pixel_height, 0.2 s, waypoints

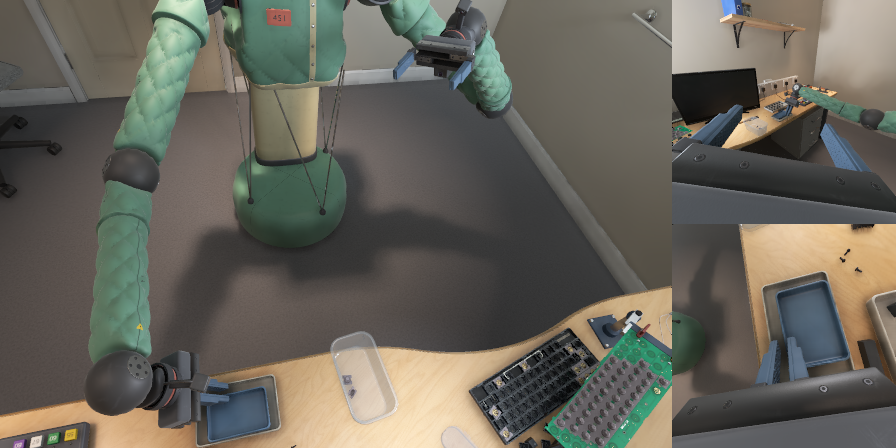R -152 798 181, 55 83 13, 22 0 -98, 12. L 214 453 703, -54 7 -84, -81 23 54, 110. Camera 822, 6 81 59, 100 -8 0

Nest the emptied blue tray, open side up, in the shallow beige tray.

R219393025500500500501 L424076369500500500500
